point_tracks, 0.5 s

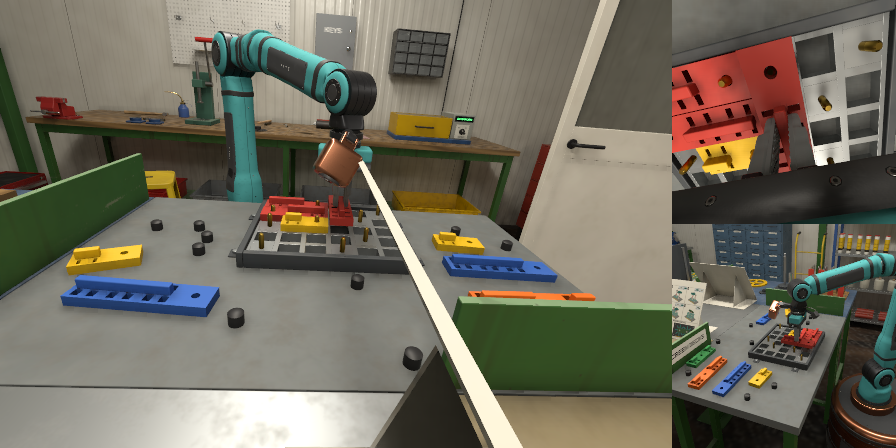R 10 -52 708, -8 92 39, 100 5 7, 11. Camera 303, 7 -92 -39
0: (344.3, 145.8, 0.660)
1: (332.7, 199.4, 0.707)
2: (346.6, 200.2, 0.709)

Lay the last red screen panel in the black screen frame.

0: (343.0, 154.8, 0.668)
1: (334.1, 207.4, 0.715)
2: (342.9, 207.9, 0.716)
